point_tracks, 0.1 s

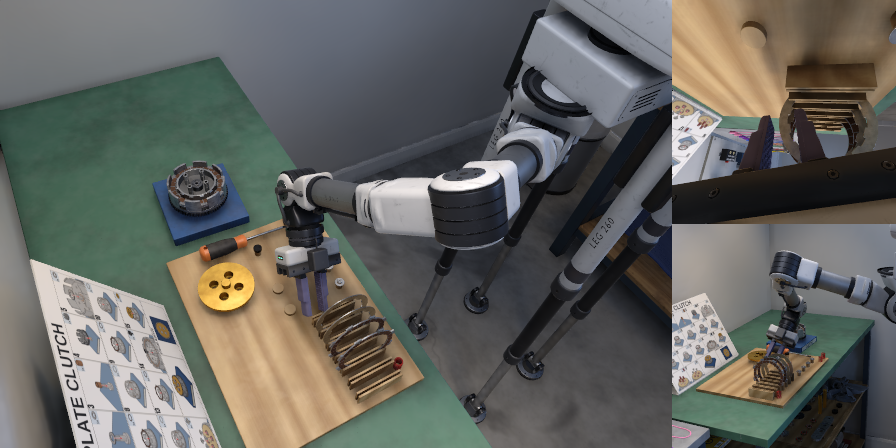R -39 153 962, 12 98 16, 82 -19 54, 25. Base. Camera 933, 7 -62 -78
0: (305.5, 242.7, 0.943)
1: (303.5, 309.0, 0.950)
2: (323.7, 302.4, 0.974)
base: (0.000, 0.000, 0.000)

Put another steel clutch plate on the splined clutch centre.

0: (307.2, 246.0, 0.941)
1: (304.7, 312.6, 0.947)
2: (325.0, 306.3, 0.971)
